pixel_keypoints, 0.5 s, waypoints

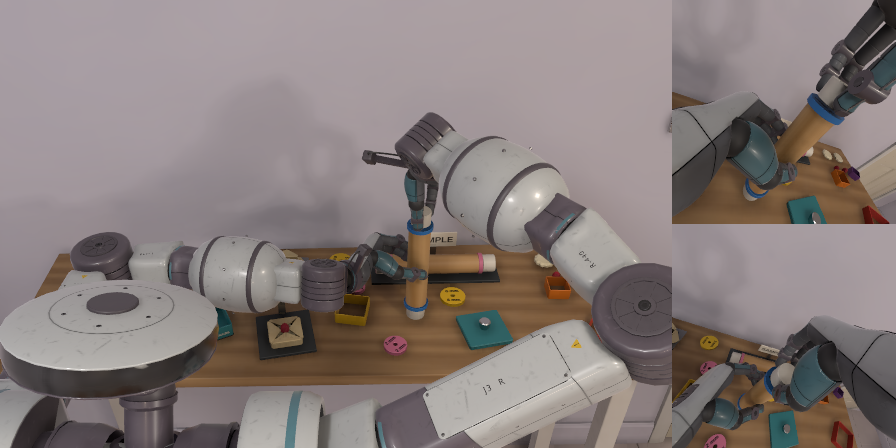R 167 -19 1273, 2 80 59, 29 -57 77, 29, tips 21 33 153, 35 82 155, 8 83 154. L 166 85 1352, 90 26 36, 15 59 -79, 36, tips 22 -29 153, 34 -85 154, 9 -86 154. Camera 1015, -3 -81 -59

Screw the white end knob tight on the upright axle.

R586407502576488512589480492t504536487i497481494m500484494 L528539502580570506576552498t501463488i497519495m500518494
